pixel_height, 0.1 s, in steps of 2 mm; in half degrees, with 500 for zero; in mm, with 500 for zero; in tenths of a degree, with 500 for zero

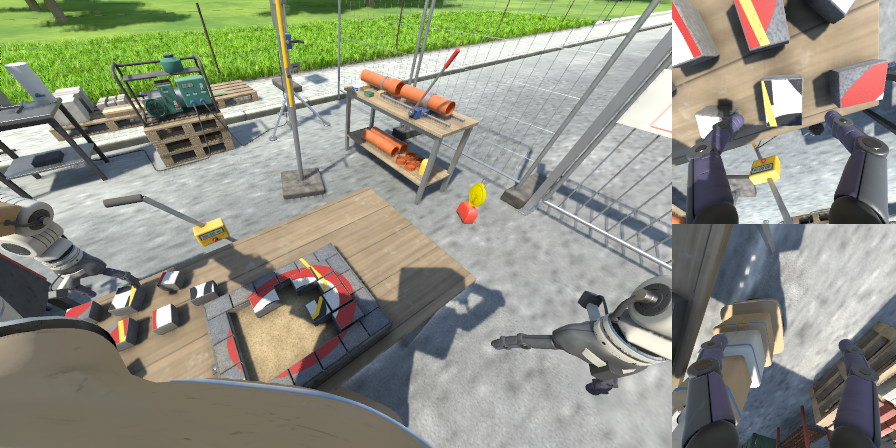R 381 476 91, 0 100 0, 88 0 -47, 126, tips 0 -74 146, 0 74 147. L -632 595 301, 0 100 1, -97 0 -25, 95, tips 0 56 146, 0 -56 147. Base. Camera 1483, 0 73 68, 100 0 0

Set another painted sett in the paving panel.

R544364503500500500500t500500500i500500500 L113288444500500500501t500501500i500500500 B500500500
